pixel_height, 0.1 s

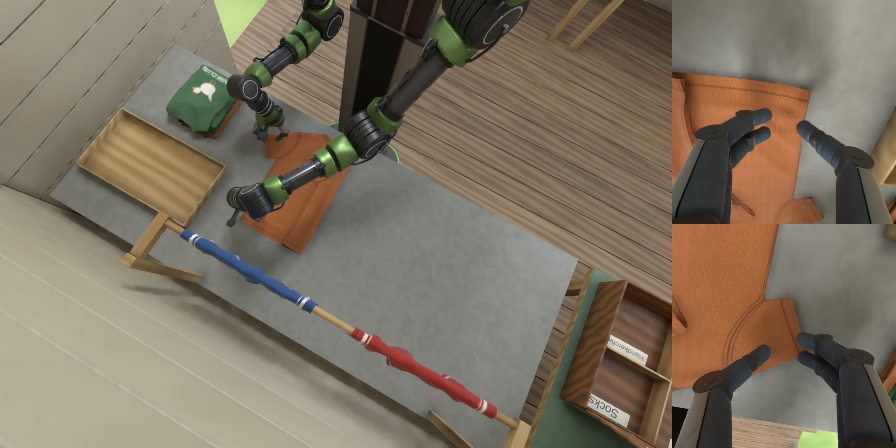R -171 1100 582, -9 99 -10, -99 -8 12, 28, tips 0 -23 145, 12 22 147, -12 22 147. L -227 1095 310, 1 100 0, -88 1 48, 27, tips 0 23 146, 12 -22 147, -12 -22 147. Base. Camera 1157, 5 97 24, 100 -5 0

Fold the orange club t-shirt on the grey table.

R270137054501499500500t500500500i500501500m500500500 L249211059t500499500i500500500m500500500 B500500500
